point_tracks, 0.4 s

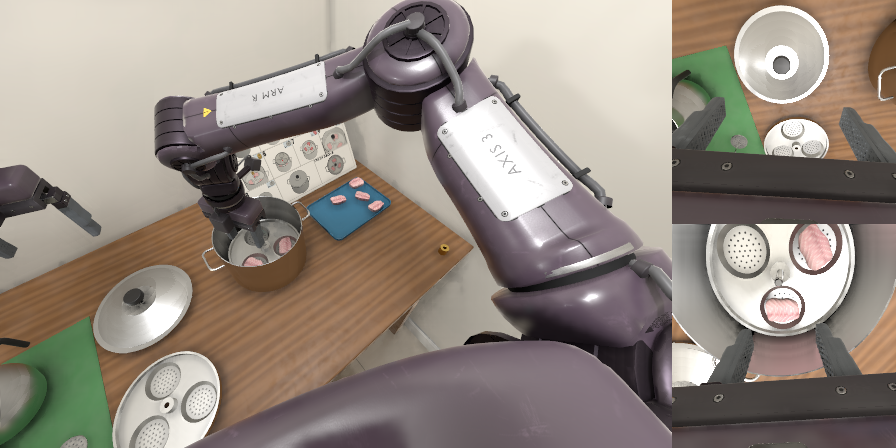R -201 30 570, -1 62 79, 94 27 -20, 59. L -465 23 415, 0 61 79, 93 -28 22, 110. Base. Camera 624, 0 -62 -79
0: (227.4, 199.5, 0.475)
1: (229.6, 231.7, 0.578)
2: (260.6, 241.5, 0.562)
10: (-35.5, 182.8, 0.320)
11: (94.7, 225.9, 0.429)
12: (0.2, 249.5, 0.400)
base: (0.000, 0.000, 0.000)

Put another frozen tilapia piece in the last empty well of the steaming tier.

0: (262.9, 171.5, 0.481)
1: (263.5, 204.1, 0.592)
2: (285.9, 222.3, 0.559)
10: (-34.4, 182.4, 0.321)
11: (95.2, 225.6, 0.430)
12: (0.8, 249.0, 0.401)
